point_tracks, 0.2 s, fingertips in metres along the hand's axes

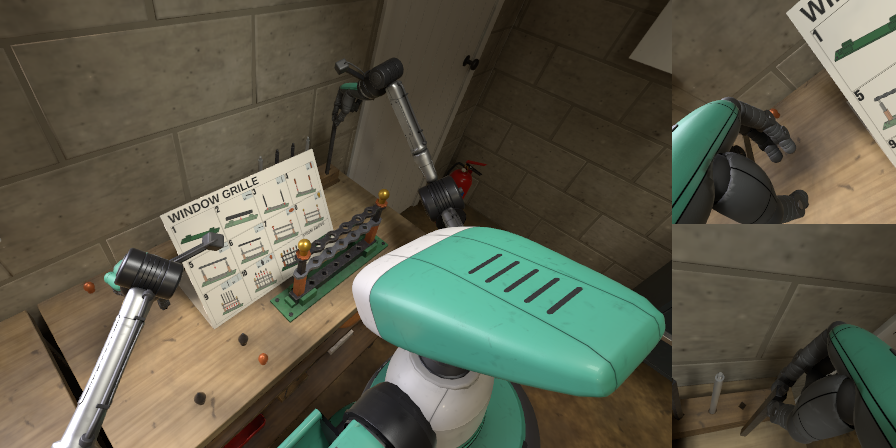R 1 -295 1000, -40 67 63, -22 -73 64, 0, tips 14 36 124, 18 55 125, 6 44 66, -10 40 59, -20 38 57. L -330 129 652, -14 68 72, 70 58 -41, 35, tips 15 -22 124, 24 -72 125, 6 -72 125, -10 -40 66, -22 -39 59. Base. Camera 815, 15 -69 -71
0: (354.1, 78.8, 0.925)
1: (336.3, 120.1, 0.994)
2: (334.7, 116.2, 1.007)
3 thumb: (0.014, 0.036, 0.124)
4 index: (0.018, 0.055, 0.125)
5 middle: (0.006, 0.044, 0.066)
6 ring: (-0.010, 0.040, 0.059)
7 little: (-0.020, 0.038, 0.057)
10: (137.9, 253.1, 0.566)
11: (162.5, 303.5, 0.641)
12: (147.7, 283.6, 0.664)
13 thumb: (0.015, -0.022, 0.124)
14 index: (0.024, -0.072, 0.125)
15 middle: (0.006, -0.072, 0.125)
16 ring: (-0.010, -0.040, 0.066)
17 little: (-0.022, -0.039, 0.059)
base: (0.000, 0.000, 0.000)

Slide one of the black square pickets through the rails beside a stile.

0: (362.2, 75.5, 0.880)
1: (344.2, 120.2, 0.946)
2: (341.3, 116.2, 0.958)
3 thumb: (0.017, 0.052, 0.118)
4 index: (0.019, 0.039, 0.119)
10: (137.8, 253.2, 0.565)
11: (162.4, 303.6, 0.640)
12: (147.7, 283.6, 0.663)
13 thumb: (0.016, -0.022, 0.124)
15 middle: (0.005, -0.072, 0.125)
16 ring: (-0.010, -0.040, 0.065)
17 little: (-0.021, -0.039, 0.059)
